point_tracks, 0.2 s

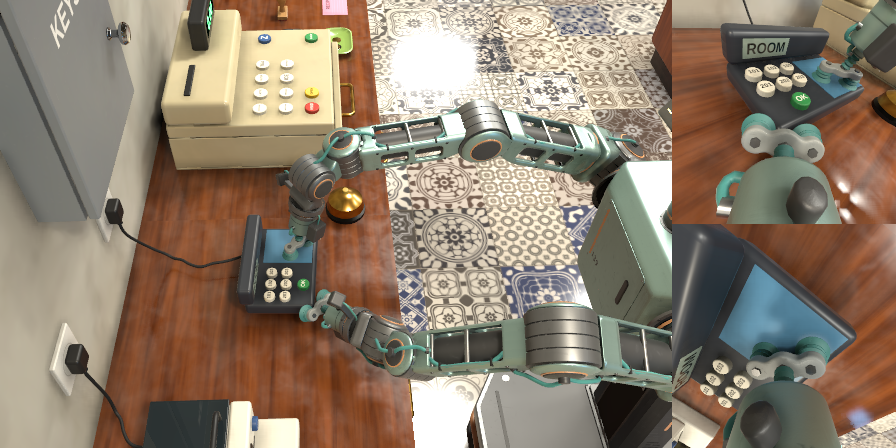R -81 51 1366, -19 72 66, 63 -43 65, 0. L -45 152 1280, -68 -25 69, 68 -56 47, 0. Camera 1125, -1 -65 -76
0: (305.0, 204.4, 1.286)
1: (292.3, 250.1, 1.359)
2: (298.9, 245.7, 1.372)
10: (355.5, 324.4, 1.198)
11: (315.4, 298.9, 1.285)
12: (308.1, 305.3, 1.276)

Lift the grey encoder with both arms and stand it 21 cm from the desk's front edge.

0: (314.3, 221.9, 1.255)
1: (298.8, 268.1, 1.326)
2: (305.2, 263.5, 1.340)
10: (364.4, 348.0, 1.170)
11: (322.7, 320.3, 1.257)
12: (315.3, 327.0, 1.248)
